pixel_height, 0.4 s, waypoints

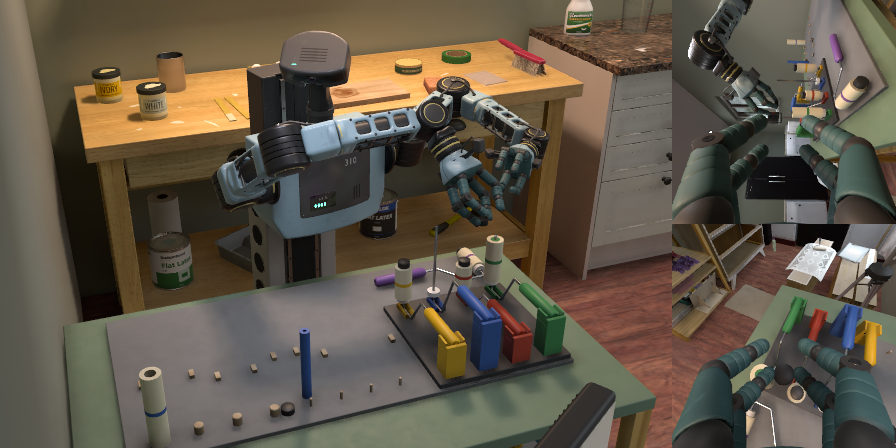R 289 729 1440, 48 67 -56, -75 -1 -66, 29, tips 18 -23 131, 19 22 131, -19 18 133, -19 -18 133. L 381 773 1703, -48 1 -88, -1 100 1, 34, tips 18 26 131, 19 -25 130, -19 -25 131, -19 25 131. Base. Camera 950, -1 46 89, 100 1 0

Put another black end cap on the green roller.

R499221188500495499501t500500500i500500500m500488497r500512496 L504176177500500500501t500500500i500500500m500500500r500500500 B500500500
